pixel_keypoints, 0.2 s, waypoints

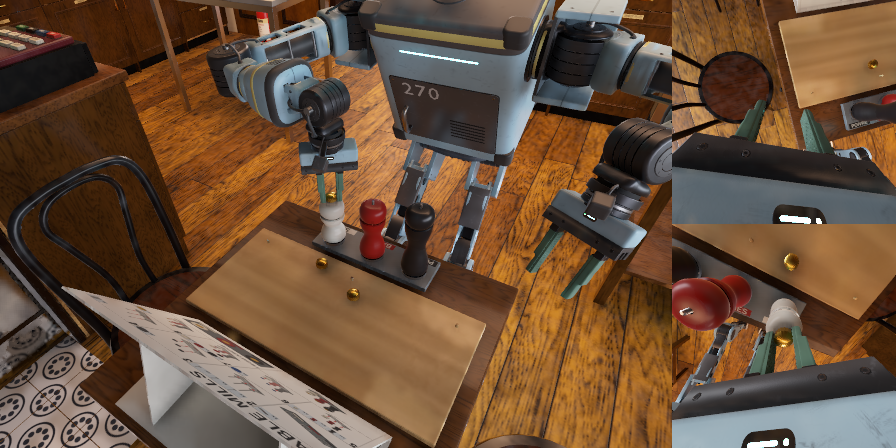R -11 -61 869, 5 75 66, -99 10 -4, 24. L 323 80 615, -37 84 41, -53 -55 65, 50. Base. Camera 1430, -5 -75 -66

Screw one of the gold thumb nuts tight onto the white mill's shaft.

R491382500500457494488453506 L763476500 B500500500
